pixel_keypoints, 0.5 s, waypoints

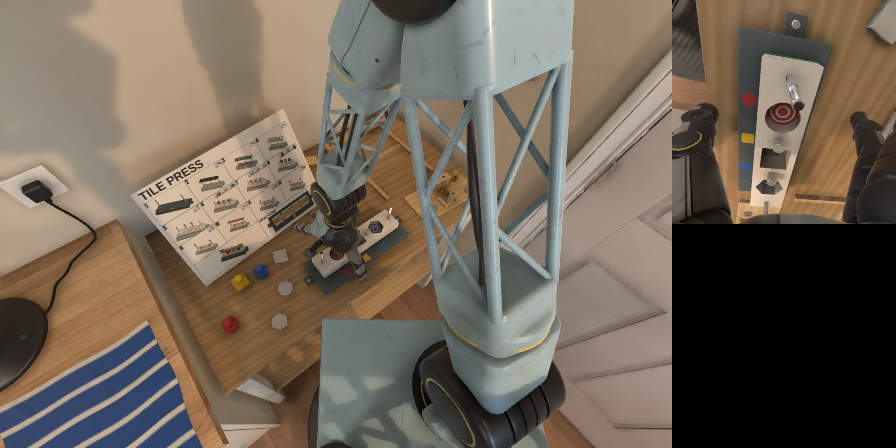R 2 75 874, -1 49 87, -69 -63 35, 152, tips 0 -90 177, 30 125 157, 0 91 178, -30 124 157. Base. Head 1 59. Camera 1646, 0 -52 -85

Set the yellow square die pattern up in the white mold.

R498475475527533494469489465t500498499i500500500m500500500r500500500
